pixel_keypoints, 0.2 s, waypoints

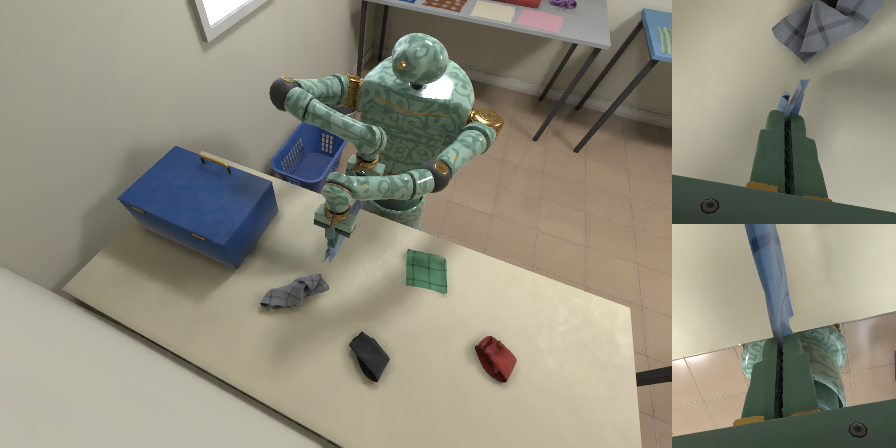R 87 -112 1040, -5 61 79, -91 -36 22, 2. L -11 56 925, -9 69 72, -91 -36 22, 2. Base. Camera 960, 1 -56 -83

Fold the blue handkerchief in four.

R533414507533457505524452507 L506493503495528506505535506 B500500500
